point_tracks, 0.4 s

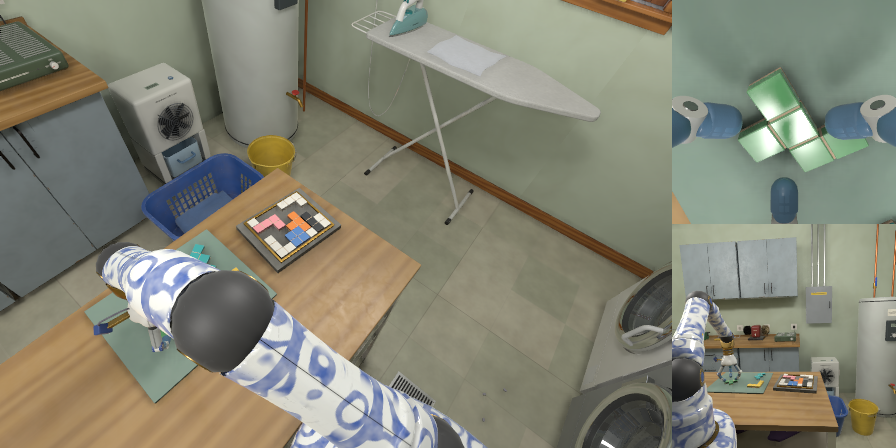R -368 220 765, -8 61 79, -18 -79 59, 54, tips 0 -35 136, 30 17 136, -30 18 136. Base. Camera 805, 9 -60 -79
0: (149.4, 299.0, 0.670)
1: (165.9, 339.5, 0.743)
2: (169.4, 307.4, 0.787)
3: (0.000, -0.035, 0.136)
4: (0.030, 0.017, 0.136)
5: (-0.030, 0.018, 0.136)
base: (0.000, 0.000, 0.000)

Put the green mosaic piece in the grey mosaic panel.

0: (152.2, 302.0, 0.683)
1: (168.7, 338.5, 0.760)
2: (171.1, 312.5, 0.795)
3: (0.000, -0.029, 0.132)
4: (0.023, 0.013, 0.133)
5: (-0.023, 0.013, 0.132)
